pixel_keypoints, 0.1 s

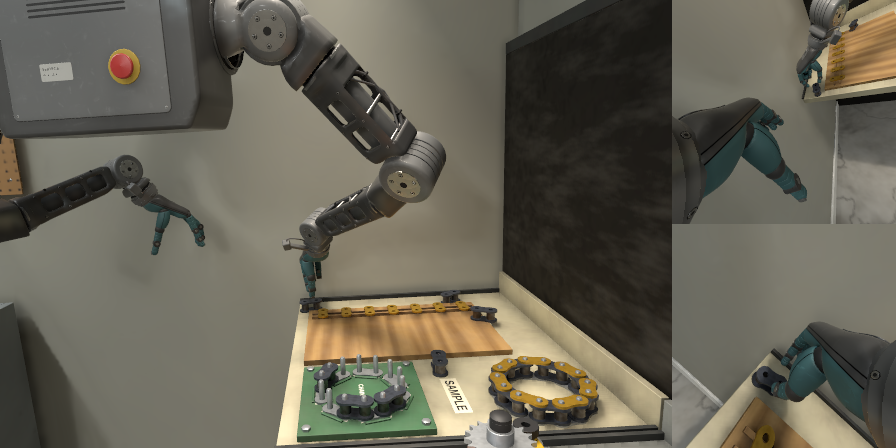R -69 179 1243, 5 98 21, -23 -19 96, 19, tips 15 23 124, 16 71 126, 6 43 74, -10 40 66. L -397 56 1161, 6 98 18, -79 15 -59, 96, tips 15 12 123, 21 -106 124, 4 -106 125, -13 -107 122. Base. Camera 456, -5 -98 -18

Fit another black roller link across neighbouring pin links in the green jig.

R471535500475602497472595503t500500500i500500500m500500500r500500500 L337461500t500500500i500500500m500500500r500500500 B500500500
